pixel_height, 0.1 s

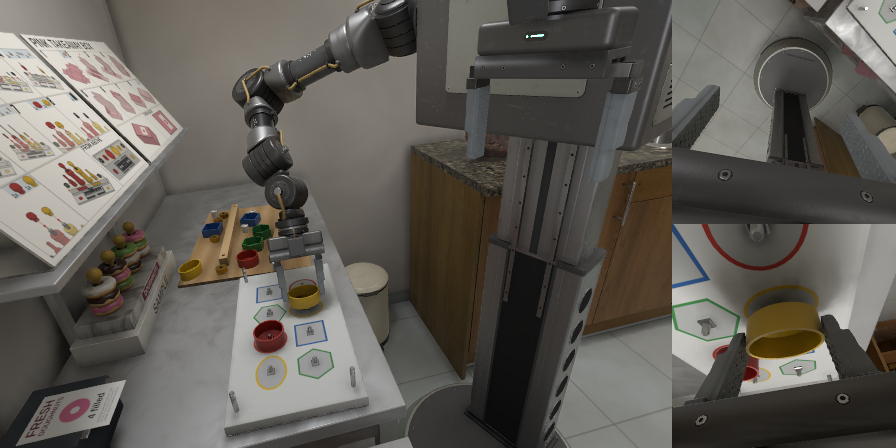R -104 445 606, 9 89 -44, 98 0 20, 65. L 184 111 350, 0 100 0, -61 0 79, 110. Base. Camera 506, -4 44 90, 100 8 0

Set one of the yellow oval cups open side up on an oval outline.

R303296049500500500496 L529154396 B500500500
